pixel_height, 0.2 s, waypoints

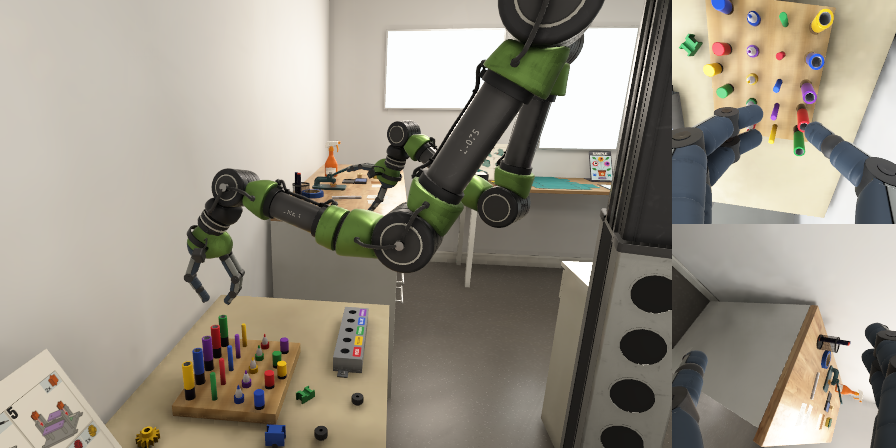R 84 273 1353, -62 54 56, -40 -84 37, 126, tips 0 -75 146, 12 74 147, -12 74 147. L -246 392 824, 6 100 0, -99 6 9, 35, tips 0 26 145, 12 -26 147, -12 -26 147. Base. Camera 594, 0 28 96, 100 0 0

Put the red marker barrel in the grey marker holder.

R361188320i500500500m500500500 L212292191500500500501t500500500i500500500m500500500 B500500500
